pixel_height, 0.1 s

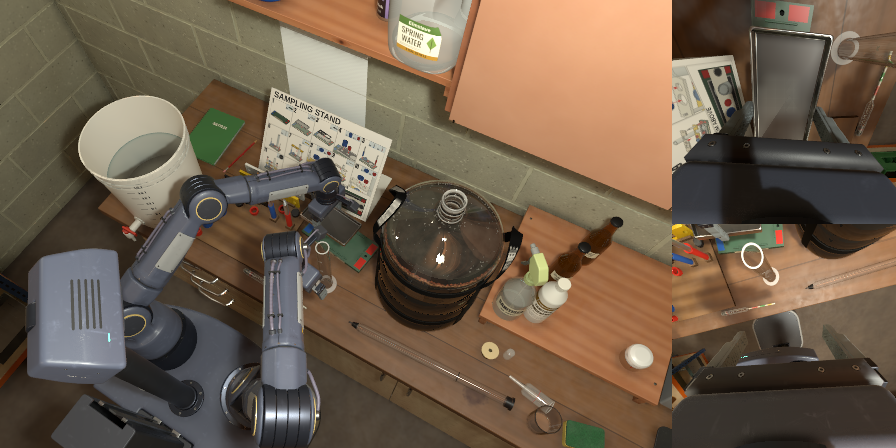R -104 1105 433, 9 99 11, 78 0 -63, 110. L -54 1300 707, -1 100 0, -62 0 -79, 85. Base. Camera 1448, -2 89 46, 100 2 0

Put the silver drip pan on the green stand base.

R302279343 L333224094500500499490 B500500500
